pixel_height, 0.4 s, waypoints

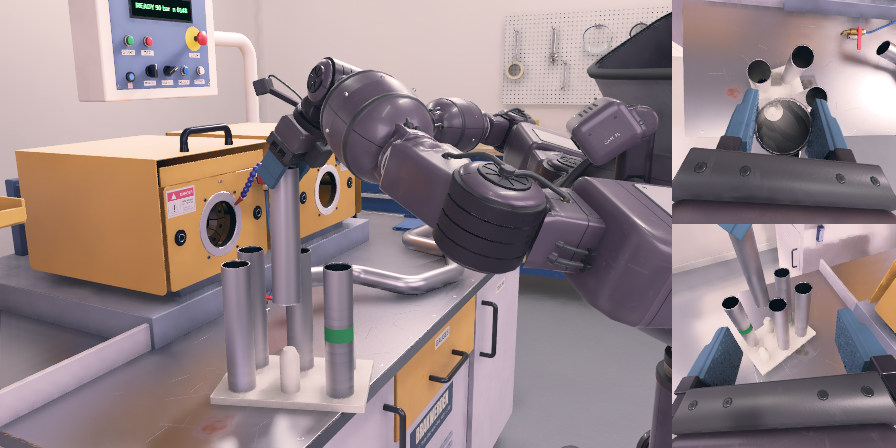R 43 155 1220, -69 28 -67, -71 -10 70, 94. L -89 149 992, -53 76 37, 59 1 81, 48. Camera 535, 0 23 97, 100 2 0

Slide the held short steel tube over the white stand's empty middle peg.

R359156380500500500500 L284238278501500499490
